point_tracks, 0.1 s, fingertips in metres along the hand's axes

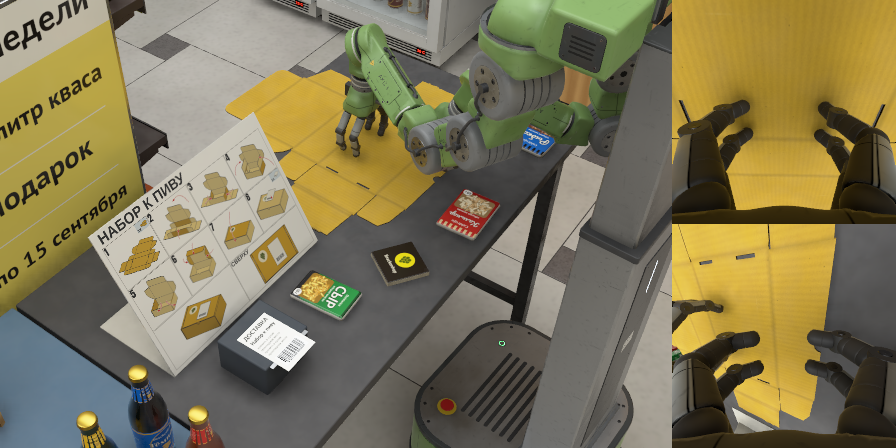R 207 -159 1943, -33 47 82, 71 70 -11, 46, tips 18 -31 131, 18 31 131, -18 31 130, -18 -31 130. L 60 -197 2033, -1 71 71, -62 55 -56, 76, tips 19 45 147, 18 -46 146, -18 -46 147, -18 46 146. Base. Camera 1298, 0 -71 -70
0: (453.1, 119.8, 1.845)
1: (418.2, 140.1, 1.947)
2: (440.1, 160.9, 1.940)
3 thumb: (0.018, -0.031, 0.131)
4 index: (0.018, 0.031, 0.131)
5 middle: (-0.018, 0.031, 0.130)
6 ring: (-0.018, -0.031, 0.130)
10: (363.1, 94.8, 1.948)
11: (348.5, 147.5, 2.007)
12: (373.8, 126.9, 2.060)
13 thumb: (0.019, 0.045, 0.147)
14 index: (0.018, -0.046, 0.146)
15 middle: (-0.018, -0.046, 0.147)
16 ring: (-0.018, 0.046, 0.146)
base: (0.000, 0.000, 0.000)

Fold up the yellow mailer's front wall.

0: (448.6, 129.0, 1.849)
1: (418.6, 154.6, 1.952)
2: (441.9, 173.1, 1.938)
4 index: (0.018, 0.030, 0.130)
6 ring: (-0.018, -0.032, 0.131)
10: (363.4, 100.8, 1.957)
11: (349.2, 153.5, 2.014)
12: (374.5, 132.9, 2.068)
13 thumb: (0.019, 0.046, 0.147)
14 index: (0.018, -0.046, 0.147)
16 ring: (-0.018, 0.044, 0.148)
